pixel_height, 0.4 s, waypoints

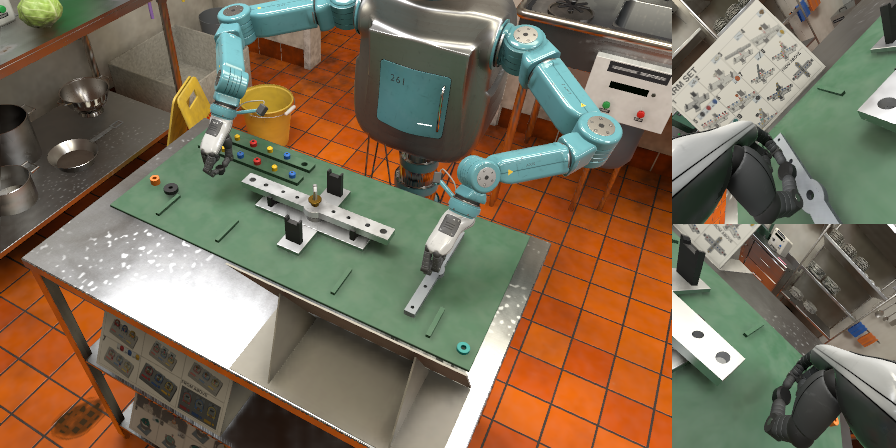R -280 920 1135, 0 100 0, -49 0 -87, 10, tips 18 29 107, 18 63 108, 6 44 64. L 224 927 824, 0 100 0, 56 0 83, 9, tips 18 -29 107, 18 -63 109, 7 -43 65. Base. Camera 978, 1 70 72, 100 -1 0

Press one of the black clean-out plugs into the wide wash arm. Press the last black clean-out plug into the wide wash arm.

R248171081500500500490t501514493i503485492m500500499 L395232081501518500491t501486492i503518489m500499498 B500500500
